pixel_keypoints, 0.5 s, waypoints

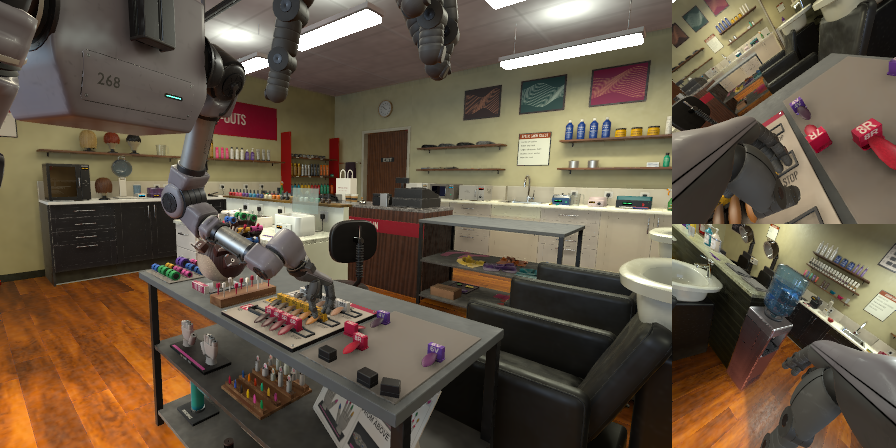R 10 -105 249, 9 97 21, 92 -1 -38, 96, tips 15 -12 123, 26 105 124, 5 106 125, -16 106 122, -40 102 103. L -41 240 992, 3 99 10, -68 9 -73, 26, tips 15 -25 124, 22 -66 125, 5 -66 125, -11 -41 60, -27 -38 55. Base. Camera 431, 1 -99 -13

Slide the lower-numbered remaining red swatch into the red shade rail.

R496076500 L515571490507639490520630496t500502500i500496500m500495500r500500506l500500505 B500500500
